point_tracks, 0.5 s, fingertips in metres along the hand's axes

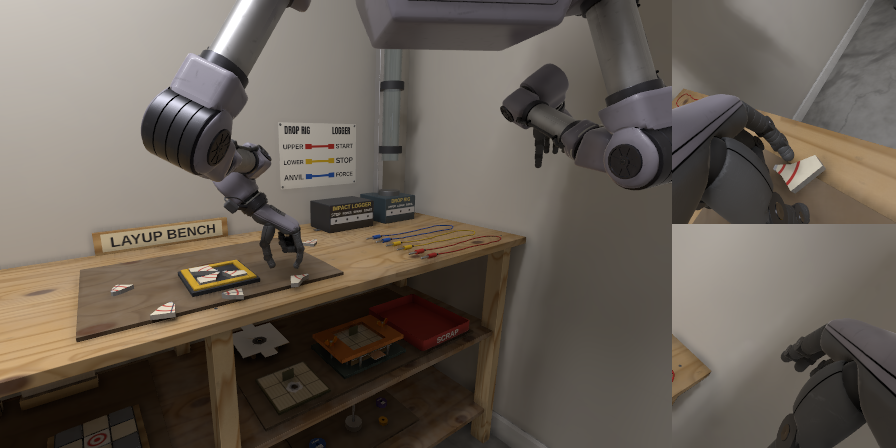R 552 -179 949, 18 88 43, 65 -44 62, 96, tips 15 -12 123, 26 105 124, 5 106 125, -16 106 122, -40 102 103. L -120 89 837, 3 97 22, -100 4 -2, 25, tips 14 -18 124, 23 -74 125, 5 -43 74, -11 -40 66, -27 -37 59. Base. Camera 338, 0 -97 -23
0: (547.2, 108.6, 0.897)
1: (537.5, 162.3, 0.913)
2: (550.2, 148.3, 0.985)
3 thumb: (0.015, -0.012, 0.123)
4 index: (0.026, 0.105, 0.124)
5 middle: (0.005, 0.106, 0.125)
6 ring: (-0.016, 0.106, 0.122)
7 little: (-0.040, 0.102, 0.103)
10: (280.2, 210.7, 0.811)
11: (273.9, 261.7, 0.837)
12: (293.5, 260.9, 0.838)
13 thumb: (0.014, -0.018, 0.124)
14 index: (0.023, -0.074, 0.125)
15 middle: (0.005, -0.043, 0.074)
16 ring: (-0.011, -0.040, 0.066)
17 little: (-0.027, -0.037, 0.059)
base: (0.000, 0.000, 0.000)

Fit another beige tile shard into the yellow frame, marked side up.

0: (547.2, 108.7, 0.897)
1: (537.4, 162.4, 0.913)
2: (550.2, 148.3, 0.985)
10: (291.9, 212.9, 0.816)
11: (285.2, 263.8, 0.840)
12: (304.8, 262.2, 0.846)
13 thumb: (0.015, -0.018, 0.124)
14 index: (0.024, -0.075, 0.125)
16 ring: (-0.012, -0.040, 0.066)
